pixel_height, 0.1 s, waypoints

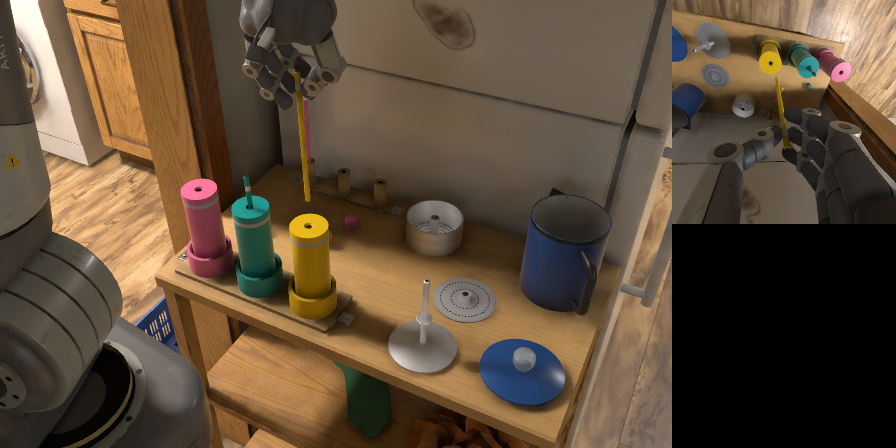R -63 428 844, 2 94 35, -91 -12 39, 3, tips 0 -13 176, 30 8 177, 0 13 179, -30 9 178. Base. Camera 823, -2 62 78, 100 3 0

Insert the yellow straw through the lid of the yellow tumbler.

R295085396500499501497t500504498i500500500m500496499r500501500 B501500500
